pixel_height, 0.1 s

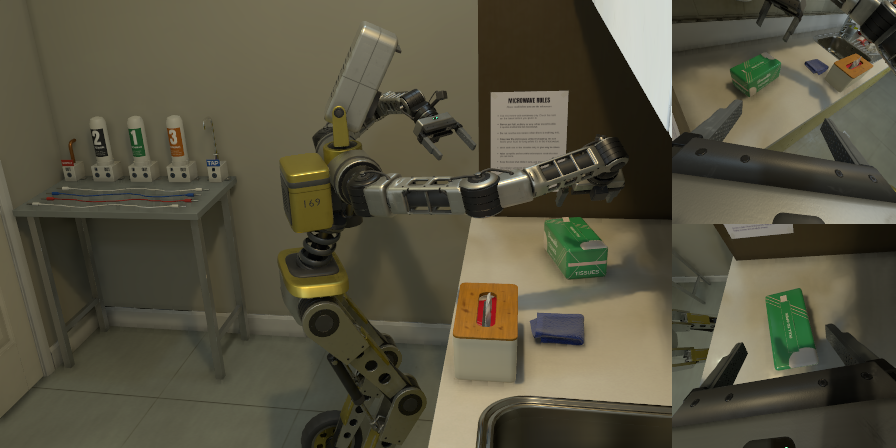R 546 680 1692, -3 74 67, 100 0 4, 110. L 278 621 1971, 47 50 -73, -84 0 -54, 110. Base. Camera 881, -3 38 92, 100 8 0

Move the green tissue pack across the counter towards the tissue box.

R581214153500500500500 L454149260
